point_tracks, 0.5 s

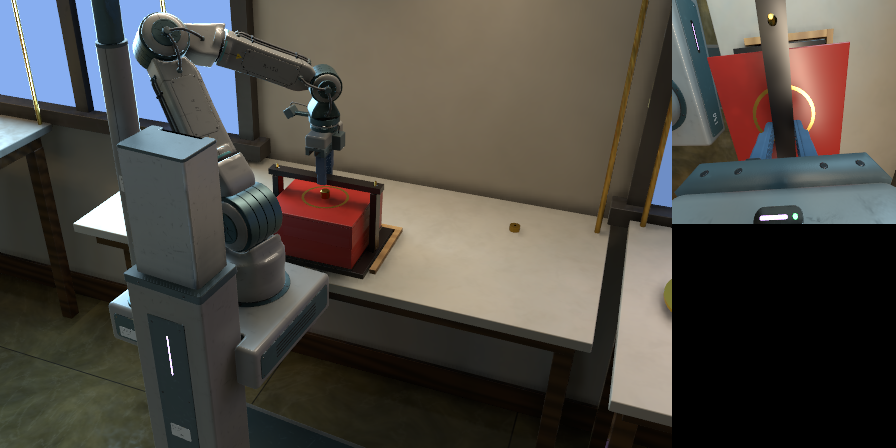R -26 -111 1696, 0 87 50, 38 -46 80, 28. Base. Camera 939, 0 -87 -50
0: (323.5, 127.1, 1.635)
1: (319.9, 179.6, 1.677)
2: (327.9, 171.1, 1.715)
base: (0.000, 0.000, 0.000)

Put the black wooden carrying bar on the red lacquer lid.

0: (323.4, 127.7, 1.636)
1: (318.6, 181.4, 1.672)
2: (329.0, 170.4, 1.721)
